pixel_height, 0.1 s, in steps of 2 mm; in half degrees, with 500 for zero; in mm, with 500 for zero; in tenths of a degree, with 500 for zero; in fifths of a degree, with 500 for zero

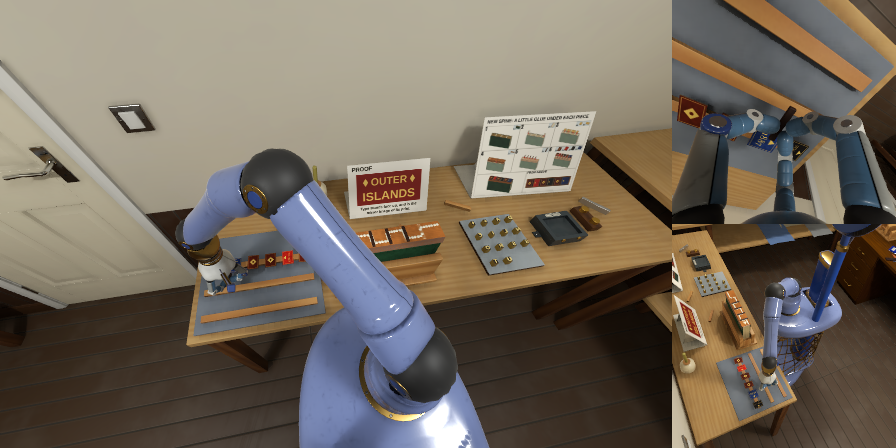R -318 730 323, -3 100 -1, -99 -3 -16, 7, tips 0 -14 132, 8 6 131, -8 6 131. Base. Head -10 54. Camera 1596, 0 81 59, 100 0 0

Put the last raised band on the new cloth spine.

R236276443500500499493t500504498i497497498m503497498 B500500500
